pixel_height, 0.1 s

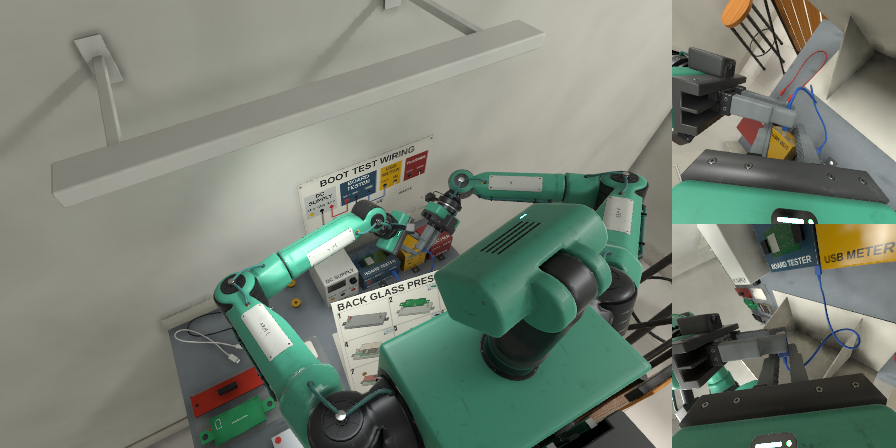R 200 901 656, -55 54 -64, 64 76 9, 15. L 181 909 669, 66 74 8, -48 50 -72, 32. Base. Camera 1108, -4 77 64, 100 5 0

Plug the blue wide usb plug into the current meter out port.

R424248202502500499485 L412243206500500500500 B500500500
